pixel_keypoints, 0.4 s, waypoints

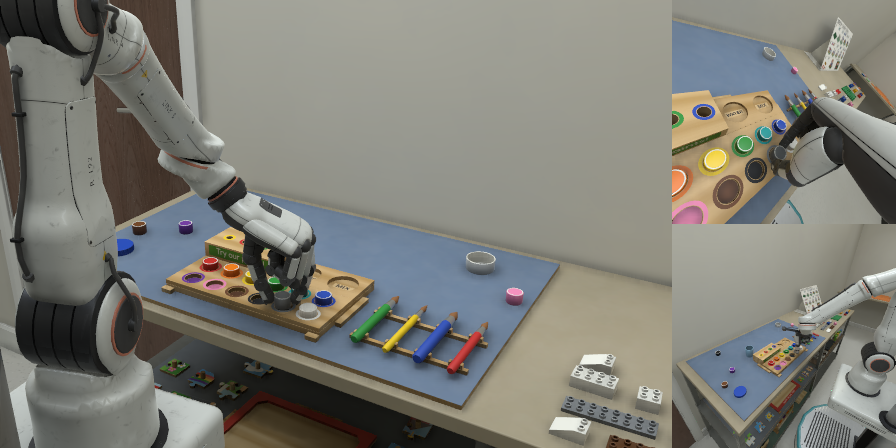R -91 118 1268, -1 92 40, 100 1 -1, 11, tips 21 44 176, 22 89 178, 10 64 89, -15 61 80, -31 60 72. Base. Camera 677, 1 -91 -41

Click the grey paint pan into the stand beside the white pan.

R444508500436603501457603501t501497500i500503500m500500500r500500500l501500500 B500500500
